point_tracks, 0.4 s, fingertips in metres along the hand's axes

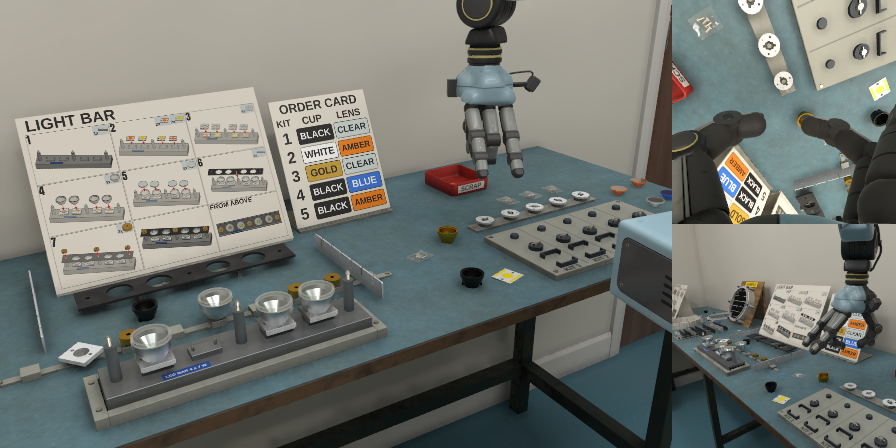R 268 -117 1216, 4 95 32, 5 32 -95, 36, tips 0 -31 158, 30 122 159, 0 28 160, -30 124 157. Base. Camera 1308, -4 -92 -39
0: (482.2, 94.5, 1.178)
1: (476.0, 156.7, 1.243)
2: (483.8, 163.5, 1.190)
3 thumb: (0.000, -0.031, 0.158)
4 index: (0.030, 0.122, 0.159)
5 middle: (0.000, 0.028, 0.160)
6 ring: (-0.030, 0.124, 0.157)
base: (0.000, 0.000, 0.000)

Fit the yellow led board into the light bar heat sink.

0: (497.8, 108.3, 1.076)
1: (487.7, 174.5, 1.143)
2: (502.7, 183.2, 1.091)
4 index: (0.030, 0.126, 0.155)
5 middle: (0.000, 0.029, 0.160)
